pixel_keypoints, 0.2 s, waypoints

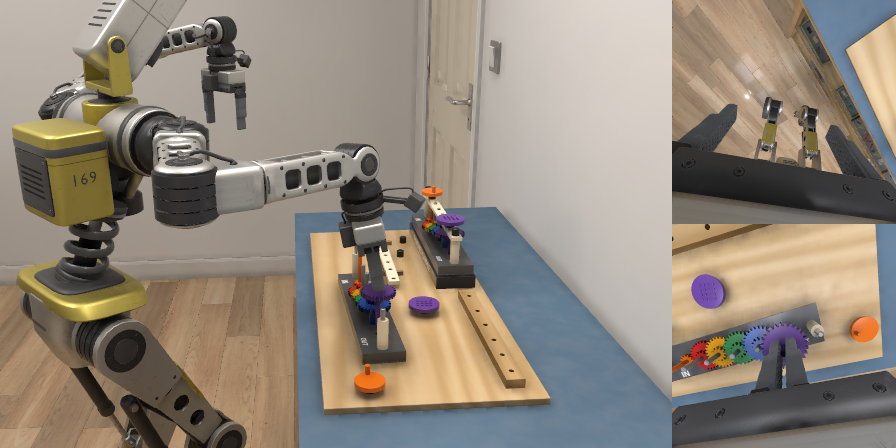R 70 97 1178, 19 92 33, 5 33 -94, 6. L -262 -245 1684, 1 94 33, 70 22 -67, 110. Base. Camera 610, -1 -94 -33

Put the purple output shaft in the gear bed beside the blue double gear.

R528489501540585498542591503 L386269500 B500500500
